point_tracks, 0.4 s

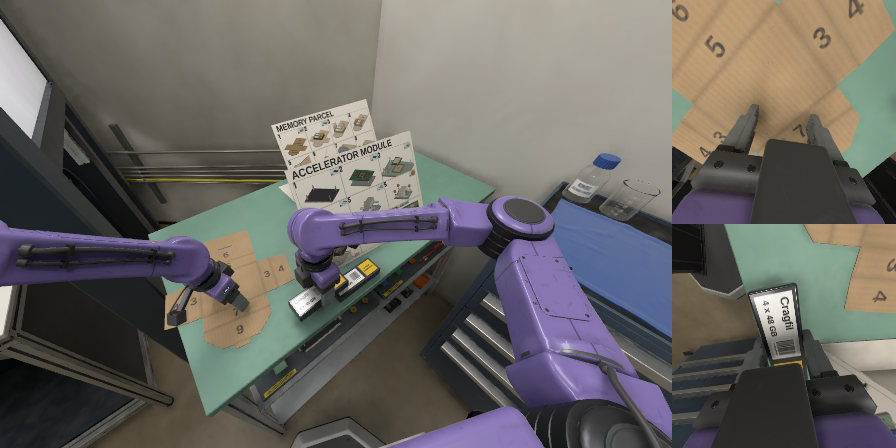R -39 160 562, 0 71 70, -64 -54 55, 51. L -265 188 596, 8 60 80, 89 33 -33, 70. Camera 1427, 0 -71 -70
0: (315.6, 259.7, 0.478)
1: (327.9, 300.8, 0.542)
2: (309.8, 280.1, 0.581)
10: (206.0, 277.4, 0.501)
11: (243.7, 305.1, 0.581)
12: (217.4, 289.8, 0.611)

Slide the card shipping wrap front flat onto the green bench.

0: (315.4, 259.5, 0.477)
1: (326.7, 299.4, 0.544)
2: (310.6, 281.1, 0.579)
10: (207.2, 279.6, 0.504)
11: (244.3, 307.4, 0.583)
12: (218.4, 291.9, 0.614)
